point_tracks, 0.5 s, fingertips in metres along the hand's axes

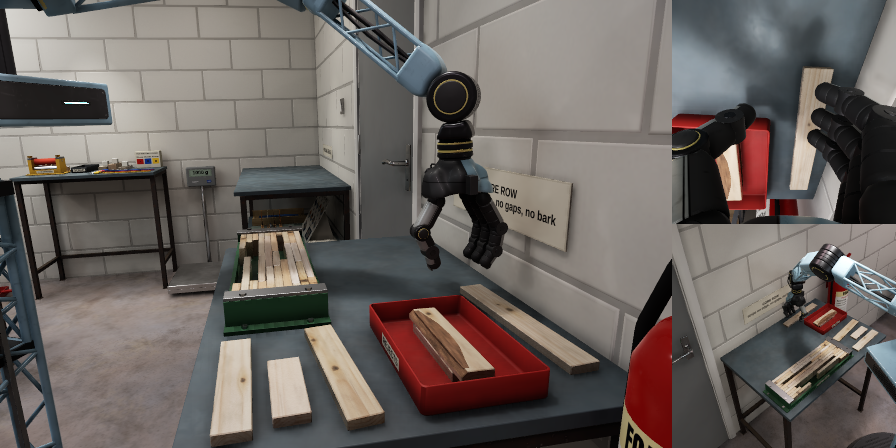R 220 56 805, 8 97 23, 97 -12 19, 63, tips 0 -44 176, 30 41 178, 0 42 178, -30 41 178. Camera 336, -3 -97 -22
0: (454.4, 188.6, 0.777)
1: (434.2, 256.6, 0.797)
2: (475.8, 250.4, 0.813)
3 thumb: (0.000, -0.044, 0.176)
4 index: (0.030, 0.041, 0.178)
5 middle: (0.000, 0.042, 0.178)
6 ring: (-0.030, 0.041, 0.178)

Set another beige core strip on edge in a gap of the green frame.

0: (476.1, 209.9, 0.779)
1: (454.7, 277.1, 0.798)
2: (495.7, 271.0, 0.815)
3 thumb: (0.000, -0.044, 0.175)
4 index: (0.030, 0.042, 0.178)
6 ring: (-0.030, 0.042, 0.178)
